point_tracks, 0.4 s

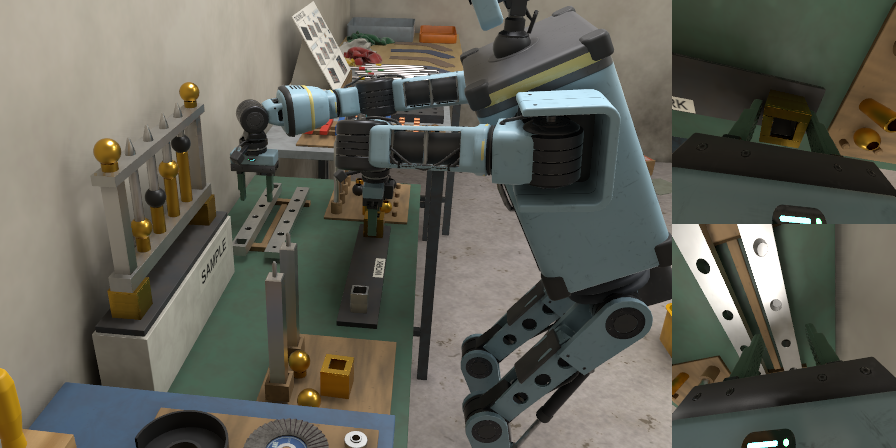R -202 -71 1622, -1 90 44, -99 -7 12, 58. L 93 1 1578, 0 90 44, 15 -43 89, 60. Base. Camera 718, 0 -90 -44
0: (253.1, 150.3, 1.569)
1: (270.5, 195.9, 1.617)
2: (240.6, 194.0, 1.627)
10: (373.9, 178.4, 1.525)
11: (373.9, 216.7, 1.613)
12: (370.9, 230.6, 1.542)
base: (0.000, 0.000, 0.000)

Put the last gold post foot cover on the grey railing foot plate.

10: (374.4, 166.6, 1.512)
11: (374.4, 206.0, 1.600)
12: (371.4, 219.5, 1.529)
